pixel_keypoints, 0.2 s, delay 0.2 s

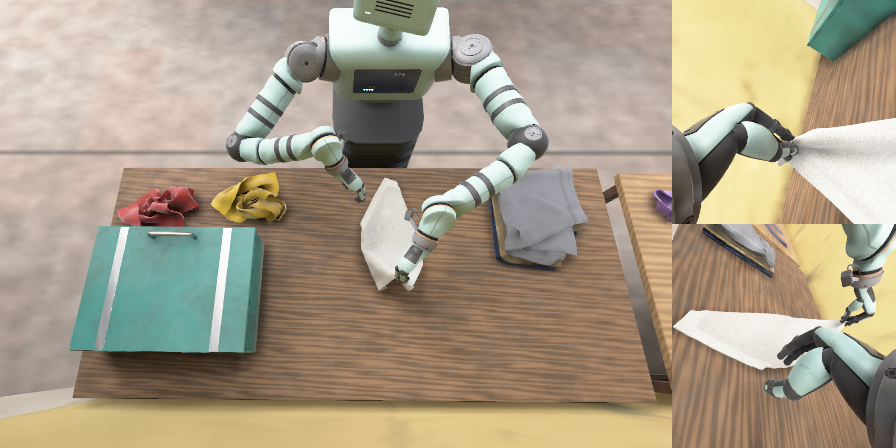R 51 -97 1088, 1 33 95, 73 64 -23, 34, tips 13 17 104, 18 63 106, 4 64 105. L 176 146 958, 1 69 72, 65 -55 52, 0, tips 14 -34 105, 18 -46 107, 4 -29 101. Base. Camera 1135, -1 -33 -94

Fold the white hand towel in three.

R530417529521433528533456524t500498500i500501500m500501500 L571537500t504465480i497526486m500502498 B500500500
